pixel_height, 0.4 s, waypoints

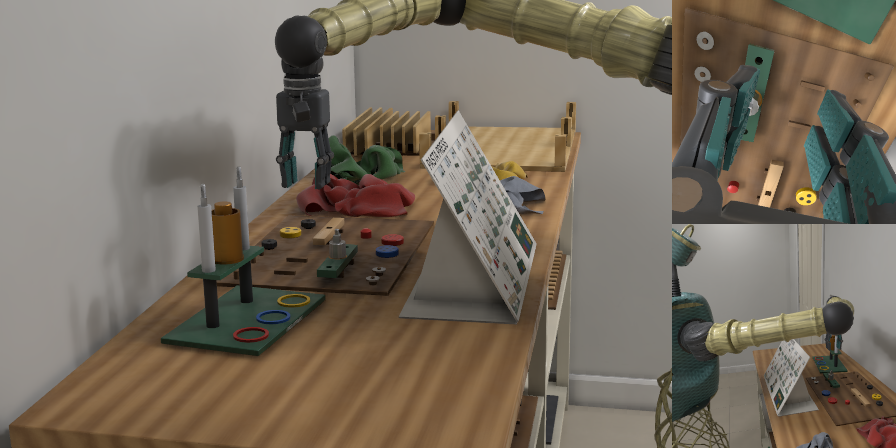R -68 444 1867, -1 100 0, -96 -1 30, 47. Base. Camera 643, -1 27 96, 100 4 0

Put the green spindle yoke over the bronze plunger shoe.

R335216108500495499501 B500500500
